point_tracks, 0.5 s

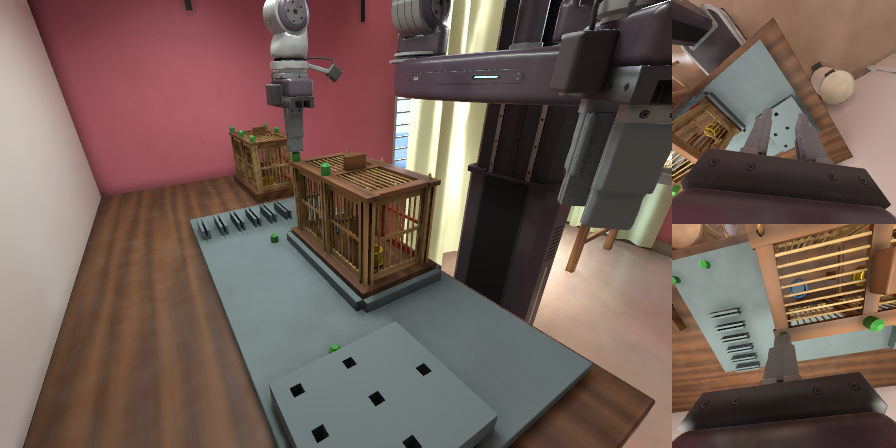R -83 -161 629, 2 91 42, 51 35 -79, 0. L 202 -18 240, 2 91 42, -25 42 -87, 34. Base. Camera 1137, -3 -90 -43
0: (289.7, 79.4, 0.579)
1: (292.5, 143.4, 0.637)
2: (296.4, 144.9, 0.621)
10: (658.9, 16.6, 0.189)
11: (612.3, 213.2, 0.216)
12: (578.2, 188.5, 0.264)
base: (0.000, 0.000, 0.000)

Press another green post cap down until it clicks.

0: (288.0, 74.6, 0.575)
1: (291.6, 139.3, 0.634)
2: (295.9, 140.7, 0.618)
10: (655.0, 17.0, 0.189)
11: (609.1, 213.8, 0.216)
12: (575.5, 189.0, 0.263)
